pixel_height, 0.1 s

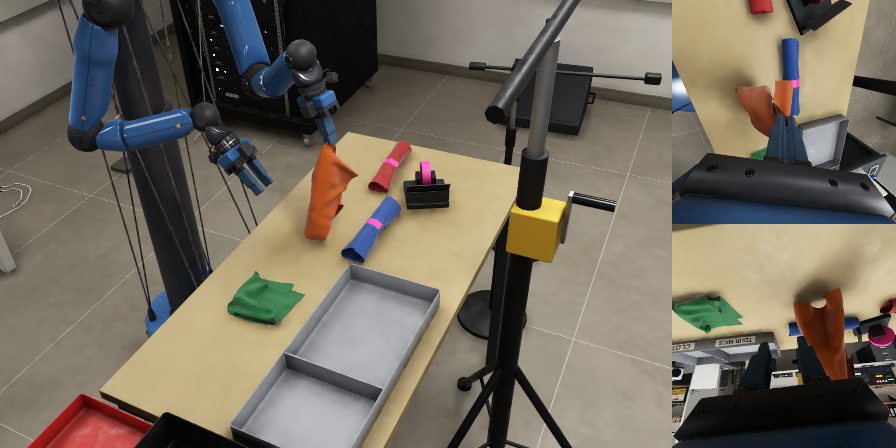R -249 987 1483, 59 75 -31, 42 5 90, 37. L -67 891 1536, 26 95 -18, 70 -31 -64, 2. Base. Camera 1165, -4 60 80, 100 6 0

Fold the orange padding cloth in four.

R261184177499500497500 L329136279496487501498 B500500500
